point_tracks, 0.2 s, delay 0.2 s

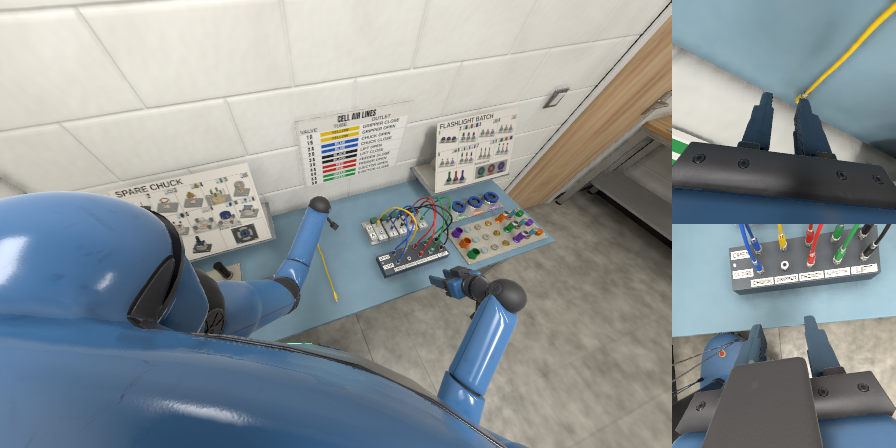R 340 173 732, -22 4 97, 92 -31 22, 45. L -78 -49 992, -10 4 99, -83 54 -10, 26. Base. Head 22 55. Camera 1733, 0 -57 -82
0: (468.6, 284.4, 0.615)
1: (430.9, 279.7, 0.725)
2: (447.2, 272.5, 0.739)
10: (317.9, 209.1, 0.873)
11: (312.9, 214.8, 0.989)
12: (321.7, 209.1, 0.994)
base: (0.000, 0.000, 0.000)
head: (0.383, 0.959)

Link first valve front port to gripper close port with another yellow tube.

0: (468.6, 284.2, 0.616)
1: (430.9, 279.6, 0.726)
2: (447.2, 272.4, 0.740)
10: (311.9, 211.4, 0.886)
11: (304.6, 211.7, 1.000)
12: (314.5, 208.4, 1.006)
head: (0.382, 0.959)
